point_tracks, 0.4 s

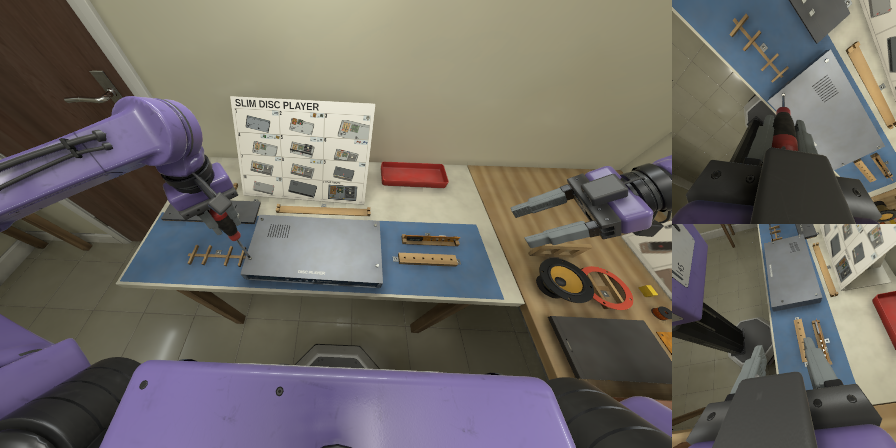R 344 2 402, -70 36 61, 7 -82 57, 55. L -231 -3 467, 0 57 82, 81 -49 33, 30. Base. Head 2 55. Camera 590, 0 -57 -82
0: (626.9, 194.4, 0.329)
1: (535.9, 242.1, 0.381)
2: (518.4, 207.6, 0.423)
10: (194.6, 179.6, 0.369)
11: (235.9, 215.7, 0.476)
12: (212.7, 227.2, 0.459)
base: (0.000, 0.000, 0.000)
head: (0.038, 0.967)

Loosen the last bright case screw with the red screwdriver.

0: (626.7, 194.4, 0.329)
1: (535.8, 242.1, 0.381)
2: (518.3, 207.6, 0.423)
10: (197.2, 180.5, 0.368)
11: (229.8, 224.2, 0.464)
12: (222.9, 220.1, 0.469)
